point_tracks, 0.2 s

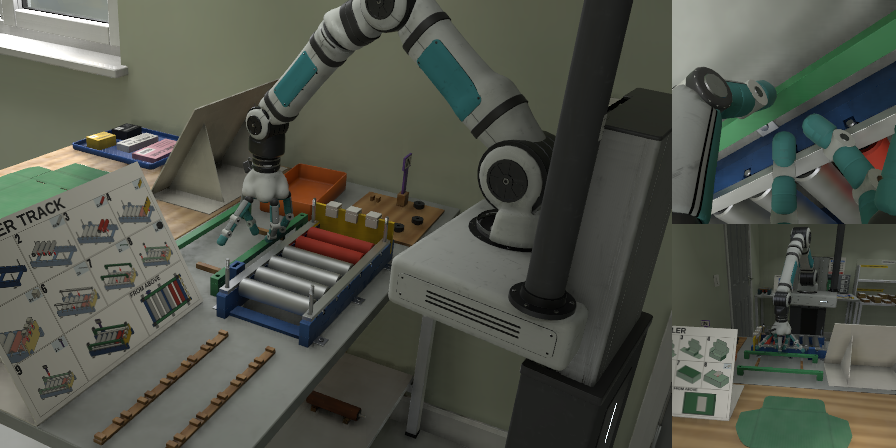R -157 18 1571, -7 90 42, 90 24 -37, 28, tips 0 -22 146, 113 -36 129, 13 18 146, -13 18 146, -113 -37 129. Base. Camera 756, 7 -90 -42
0: (264.8, 180.3, 1.520)
1: (254.1, 228.4, 1.580)
2: (273.0, 233.7, 1.562)
3: (0.000, -0.022, 0.146)
4: (0.113, -0.036, 0.129)
5: (0.013, 0.018, 0.146)
6: (-0.013, 0.018, 0.146)
7: (-0.113, -0.037, 0.129)
base: (0.000, 0.000, 0.000)

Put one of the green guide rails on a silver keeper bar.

0: (265.0, 181.7, 1.520)
1: (253.9, 229.5, 1.580)
2: (273.0, 235.0, 1.562)
5: (0.013, 0.018, 0.147)
